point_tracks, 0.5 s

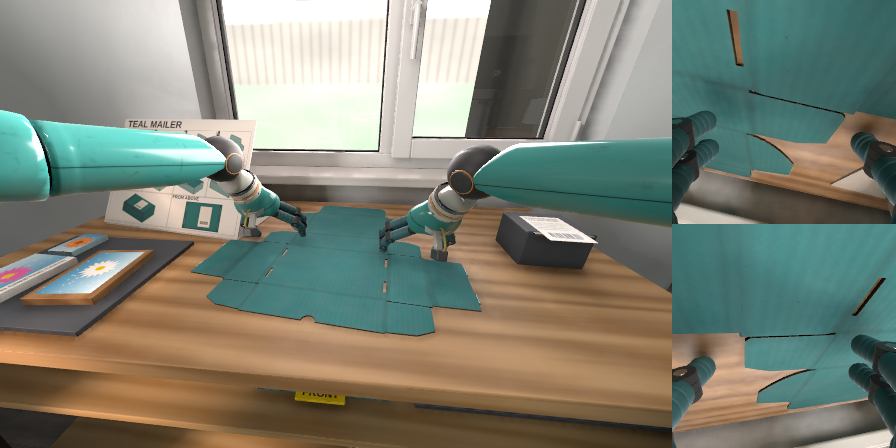R 158 45 544, -13 49 86, -99 -12 -8, 99, tips 0 -60 145, 12 57 147, -12 57 147. L -135 14 609, 22 51 83, -98 10 20, 99, tips 0 59 146, 12 -57 147, -12 -57 147. Base. Head 8 24. Camera 1066, 0 -91 -40
0: (435.6, 215.4, 0.440)
1: (436.2, 247.4, 0.549)
2: (381.9, 241.2, 0.539)
3: (0.000, -0.060, 0.145)
4: (0.012, 0.057, 0.147)
5: (-0.012, 0.057, 0.147)
10: (253.8, 199.6, 0.509)
11: (255.4, 231.3, 0.620)
12: (301.9, 226.7, 0.597)
13: (0.000, 0.059, 0.146)
14: (0.012, -0.057, 0.147)
15: (-0.012, -0.057, 0.147)
base: (0.000, 0.000, 0.000)
head: (0.141, 0.418)

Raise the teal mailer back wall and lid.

0: (435.9, 219.5, 0.443)
1: (436.1, 251.8, 0.551)
2: (380.8, 244.1, 0.541)
3: (0.000, -0.063, 0.145)
4: (0.012, 0.058, 0.147)
5: (-0.012, 0.058, 0.147)
10: (254.6, 204.1, 0.514)
11: (255.6, 234.9, 0.625)
12: (302.7, 230.3, 0.602)
13: (0.000, 0.060, 0.145)
14: (0.012, -0.058, 0.146)
15: (-0.012, -0.058, 0.146)
head: (0.138, 0.417)
